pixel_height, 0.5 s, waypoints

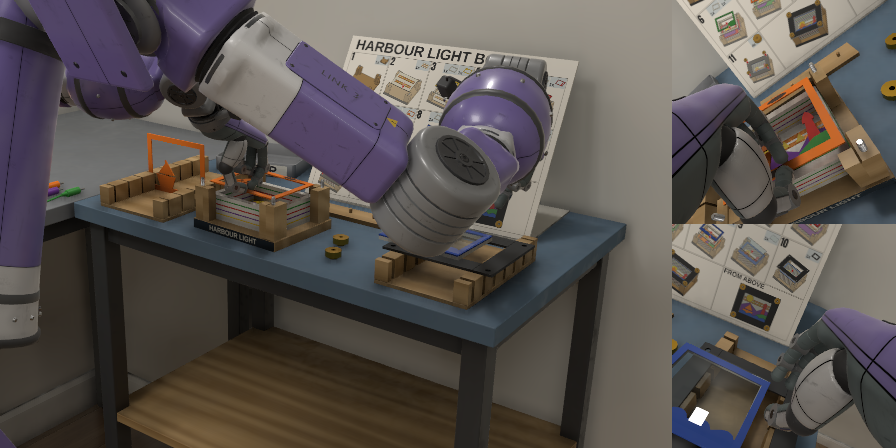R 219 386 1195, -21 97 16, 56 -2 83, 22, tips 15 28 124, 24 65 125, 6 66 125, -10 40 66. L -127 434 1349, 0 100 1, -55 1 -84, 0, tips 18 -34 106, 19 -54 108, 7 -44 63, -10 -42 57. Base. Camera 503, 1 34 94, 100 -2 0

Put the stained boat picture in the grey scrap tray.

R488199117500500500499t500501500i500501500m500500500r500500501 L244141138496491503501t500494497i501507496m500499499r500499499 B500500500
